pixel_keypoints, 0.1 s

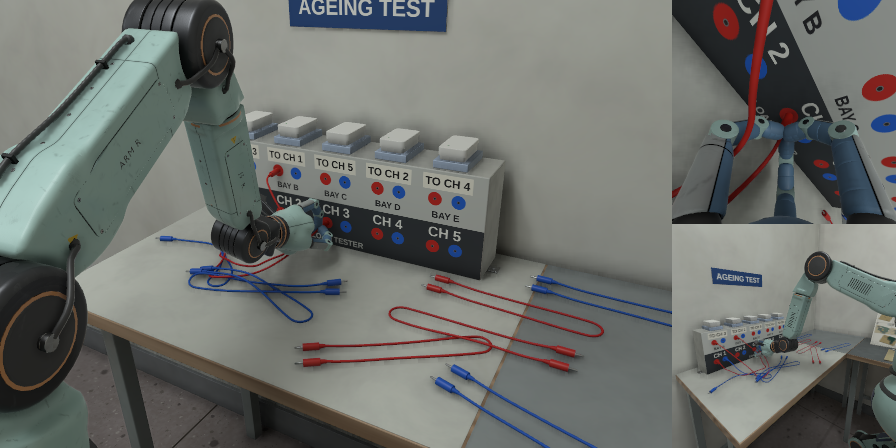R -33 5 1133, 49 -6 87, 82 -31 -48, 1, tips 0 -8 133, 5 4 131, -8 7 134. Base. Camera 546, -3 -90 -43

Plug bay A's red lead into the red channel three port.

R453509506480503507491496503t500517486i483489483m520485479 B500500500
